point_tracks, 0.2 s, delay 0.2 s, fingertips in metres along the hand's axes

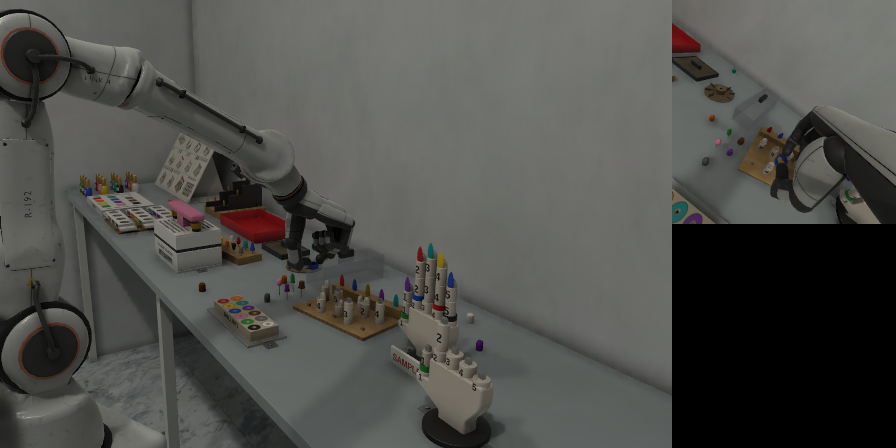R -43 88 1189, -3 93 37, 75 -22 63, 6, tips 24 47 155, 25 85 156, 9 63 94, -14 59 84, -31 58 76. Base. Camera 508, 2 -97 -26
0: (315.0, 211.2, 1.145)
1: (308.9, 267.7, 1.181)
2: (318.6, 264.3, 1.197)
3 thumb: (0.024, 0.047, 0.155)
4 index: (0.025, 0.085, 0.156)
5 middle: (0.009, 0.063, 0.094)
6 ring: (-0.014, 0.059, 0.084)
7 little: (-0.031, 0.058, 0.076)
base: (0.000, 0.000, 0.000)

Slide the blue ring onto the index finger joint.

0: (347.3, 208.0, 1.041)
1: (340.0, 270.2, 1.076)
2: (348.8, 267.0, 1.091)
3 thumb: (0.025, 0.049, 0.154)
4 index: (0.025, 0.082, 0.155)
5 middle: (0.009, 0.062, 0.095)
6 ring: (-0.015, 0.059, 0.084)
7 little: (-0.030, 0.057, 0.076)
